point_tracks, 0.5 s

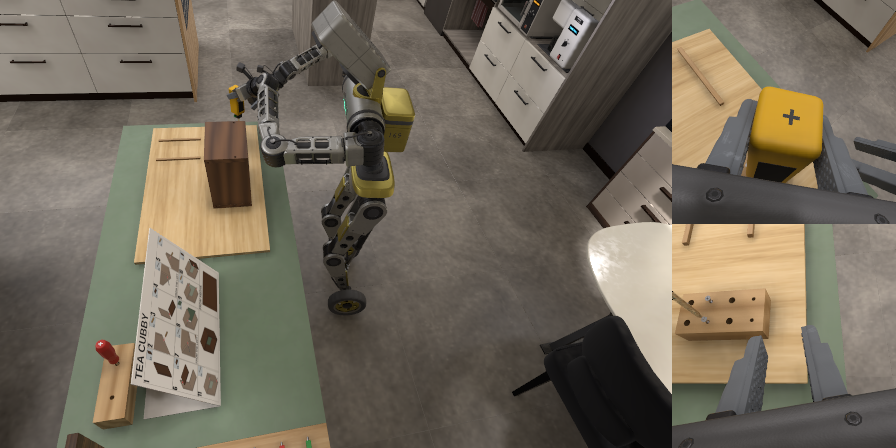R -357 -515 1708, -76 58 30, -36 -75 56, 29. L -389 -503 1532, -72 -7 69, 59 -58 56, 42. Base. Camera 2019, 11 -63 -77
0: (271.7, 84.2, 1.673)
1: (253.3, 106.7, 1.695)
2: (250.7, 100.2, 1.722)
10: (252.1, 87.4, 1.449)
11: (240.0, 89.5, 1.549)
12: (228.2, 95.8, 1.514)
base: (0.000, 0.000, 0.000)

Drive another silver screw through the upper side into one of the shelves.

0: (271.8, 84.2, 1.673)
1: (253.4, 106.6, 1.694)
2: (250.7, 100.1, 1.722)
10: (252.0, 88.4, 1.452)
11: (239.1, 91.0, 1.550)
12: (229.2, 96.2, 1.521)
